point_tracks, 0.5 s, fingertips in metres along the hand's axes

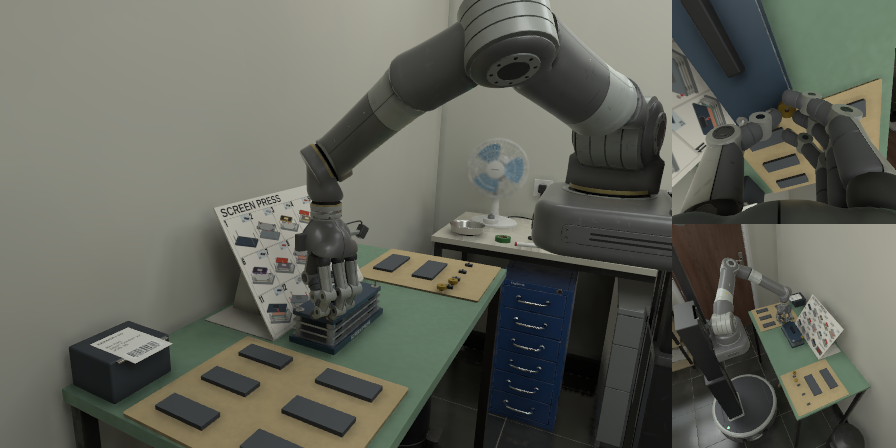R -19 160 933, -1 98 21, 59 17 -79, 14, tips 0 -15 174, 30 6 174, 0 22 179, -30 8 174. Base. Camera 481, 2 -97 -24
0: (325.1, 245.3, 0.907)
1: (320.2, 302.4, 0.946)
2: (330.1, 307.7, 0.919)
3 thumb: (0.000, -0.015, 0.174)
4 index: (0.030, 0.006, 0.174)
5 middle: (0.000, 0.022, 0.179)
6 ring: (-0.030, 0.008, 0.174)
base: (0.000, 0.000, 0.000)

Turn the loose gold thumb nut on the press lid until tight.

0: (325.6, 244.7, 0.908)
1: (322.5, 302.8, 0.941)
2: (328.5, 306.1, 0.925)
3 thumb: (0.000, 0.002, 0.167)
5 middle: (0.000, 0.006, 0.174)
6 ring: (-0.030, 0.008, 0.175)
